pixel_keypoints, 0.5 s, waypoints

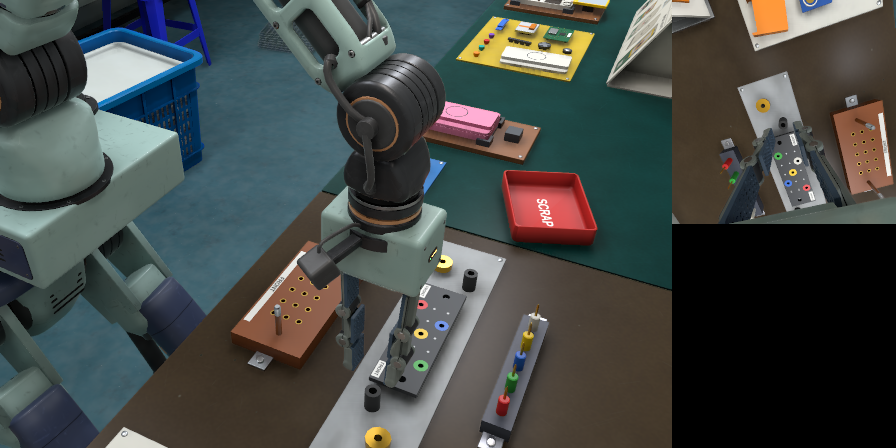R 39 134 707, -2 80 60, -88 -30 38, 33. Camera 613, 0 -80 -60

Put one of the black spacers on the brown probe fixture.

R541620544559757541513730538
